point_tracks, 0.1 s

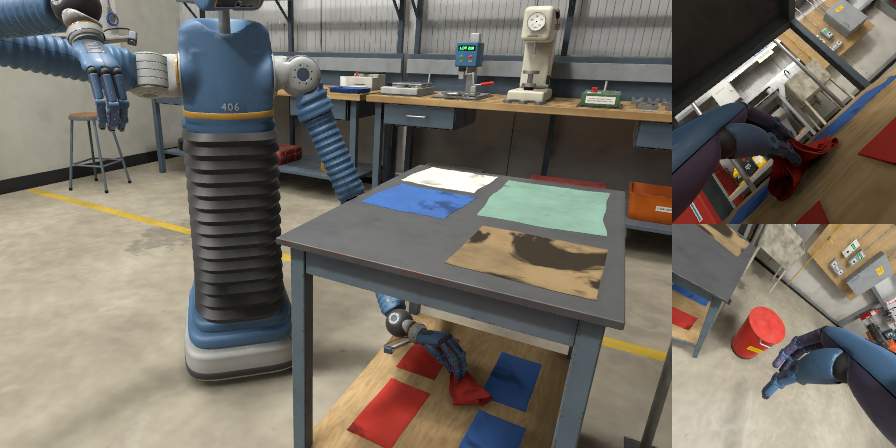R -431 -196 916, -2 94 33, 60 28 -75, 30, tips 15 19 144, 23 64 142, 6 64 142, -10 65 138. L 333 420 1313, 50 79 -35, -42 58 70, 1, tips 14 -32 144, 24 -49 143, 6 -48 143, -10 -42 138. Camera 1141, 2 -94 -34
0: (103.3, 55.8, 0.876)
1: (109.2, 120.1, 0.935)
2: (115.7, 123.0, 0.897)
3: (0.015, 0.019, 0.144)
4: (0.023, 0.064, 0.142)
5: (0.006, 0.064, 0.142)
6: (-0.010, 0.065, 0.138)
10: (430.4, 336.6, 1.355)
11: (452.9, 375.8, 1.320)
12: (457.5, 373.1, 1.305)
13: (0.014, -0.032, 0.144)
14: (0.024, -0.049, 0.143)
15: (0.006, -0.048, 0.143)
16: (-0.010, -0.042, 0.138)

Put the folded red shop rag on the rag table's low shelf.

0: (103.3, 55.8, 0.876)
1: (109.2, 120.1, 0.935)
2: (115.7, 123.1, 0.897)
10: (429.0, 336.9, 1.365)
11: (451.5, 375.7, 1.330)
12: (455.8, 373.1, 1.316)
13: (0.016, -0.050, 0.142)
14: (0.021, -0.038, 0.138)
15: (0.006, -0.041, 0.139)
16: (-0.010, -0.041, 0.138)
